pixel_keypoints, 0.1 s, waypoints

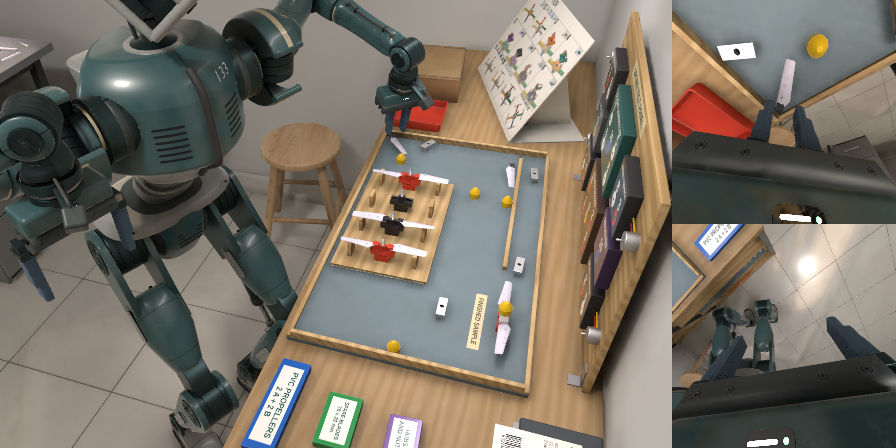R -326 53 771, 3 76 65, -66 50 -56, 110. L 148 -238 1447, -4 64 76, -93 26 -27, 27. Base. Camera 1589, -3 -76 -65

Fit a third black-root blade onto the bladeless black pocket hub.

R222450499295521499207601500 L564311512550371512566365512 B500500500
